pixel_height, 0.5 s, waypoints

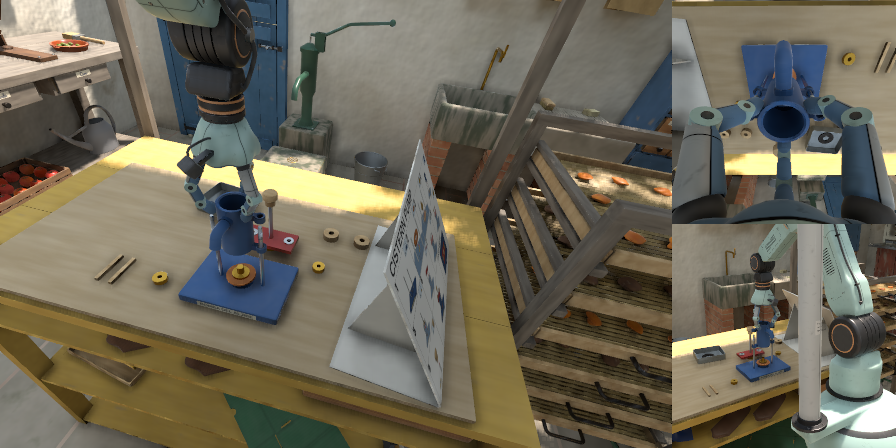R -135 323 423, 0 100 -1, -73 1 68, 51, tips 0 -34 146, 28 17 145, -29 17 146. Base. Camera 547, 7 63 77, 99 -11 0

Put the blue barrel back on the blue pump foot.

R235231164500499500485t500529487i465480479m536479478 B500500500
